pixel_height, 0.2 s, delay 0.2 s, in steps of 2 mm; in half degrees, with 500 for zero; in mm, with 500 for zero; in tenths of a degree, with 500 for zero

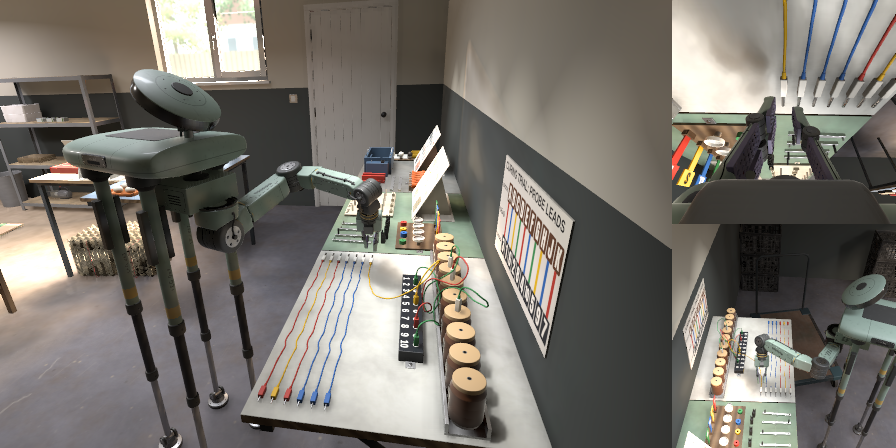R 104 597 1273, 7 91 40, -99 0 16, 20. Base. Camera 1501, -1 38 93, 100 3 0

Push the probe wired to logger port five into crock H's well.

R370255428500501500500 B500500500
